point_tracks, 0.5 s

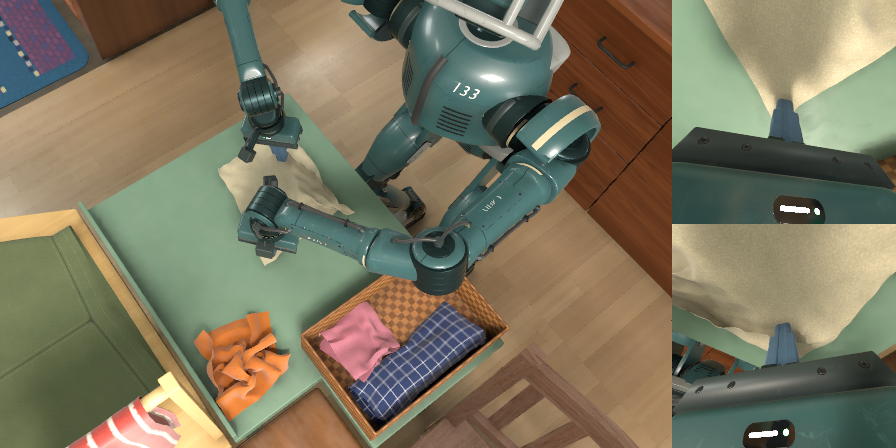R -115 -147 1382, 13 41 90, -96 -16 21, 0. L -129 51 1291, -7 38 92, 97 22 -2, 0. Base. Camera 1212, 4 -42 -91
0: (268.1, 122.7, 1.274)
1: (285.3, 154.6, 1.380)
2: (276.4, 153.3, 1.384)
10: (268.6, 226.4, 1.181)
11: (274.9, 249.9, 1.291)
12: (265.1, 247.6, 1.292)
base: (0.000, 0.000, 0.000)

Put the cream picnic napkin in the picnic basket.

0: (270.0, 113.3, 1.285)
1: (287.0, 145.5, 1.391)
2: (278.2, 144.3, 1.395)
10: (268.9, 227.7, 1.184)
11: (275.3, 251.0, 1.295)
12: (265.5, 248.8, 1.295)
